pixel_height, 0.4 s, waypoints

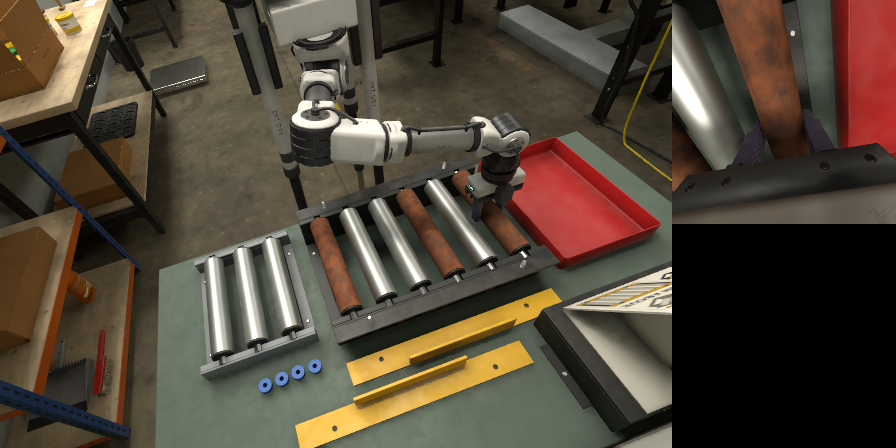R 259 693 577, 0 100 1, 95 0 30, 48. Base. Camera 768, -11 76 64, 99 15 0

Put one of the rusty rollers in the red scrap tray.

R494193133500500500482 B500500500
